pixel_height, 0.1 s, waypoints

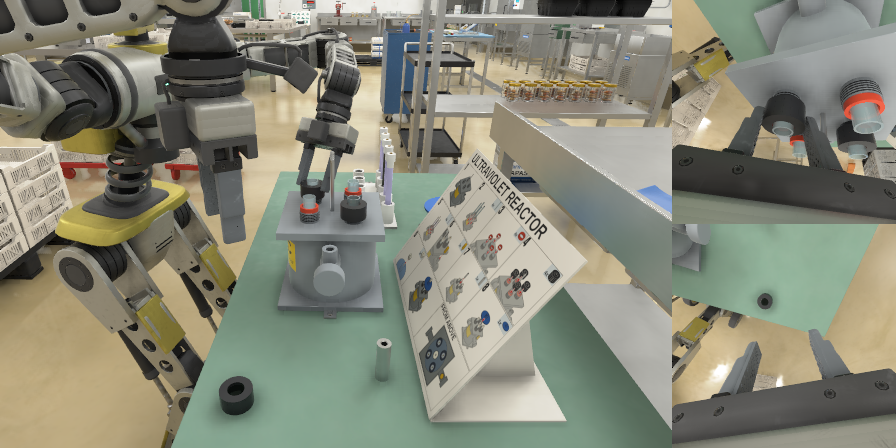R -112 192 394, 0 100 0, 47 0 -88, 58. L -42 320 804, -27 87 -42, 85 1 -52, 47. Base. Camera 523, 0 45 89, 100 -1 0

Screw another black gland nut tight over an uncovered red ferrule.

R223214331500499500500 L314182202499529499490 B500500500
